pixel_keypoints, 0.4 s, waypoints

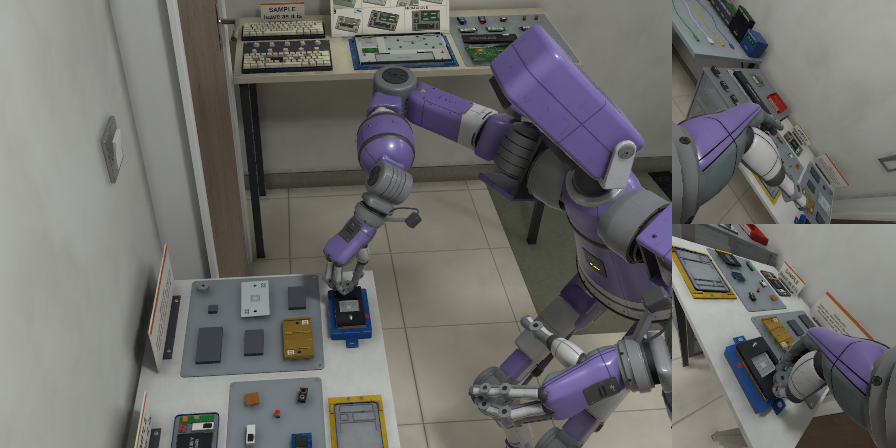R 24 118 1405, 1 78 63, -83 35 -42, 15, tips 16 32 125, 24 62 125, 7 62 125, -10 43 56. L 212 169 883, -65 -19 74, 62 -70 37, 96, tips 15 12 123, 21 -106 124, 4 -106 125, -13 -107 122. Base. Camera 1029, -1 -78 -63

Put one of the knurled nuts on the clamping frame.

R511518500515585497507589503t503522492i498490497m499490495r500500500 L754751500 B500500500
